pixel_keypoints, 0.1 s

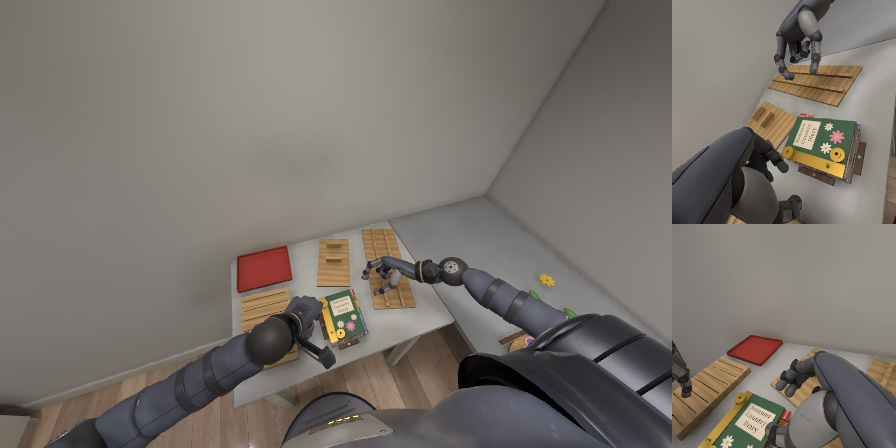R 106 177 665, -67 68 28, -49 -70 53, 38, tips 15 20 124, 24 73 125, 7 73 125, -10 40 66, -21 39 60. L -61 268 596, 0 68 74, -38 68 -62, 17, tips 15 -24 123, 15 -68 124, 6 -43 73, -10 -41 65, -21 -39 58. Base. Camera 771, 0 -68 -74

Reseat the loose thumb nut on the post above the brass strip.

R572549531545598501533569511t500499500i500499500m500500500r500501499l500500500 L478622510479662503483637514t500503501i500496501m500499502r500500501l500500501 B500500500
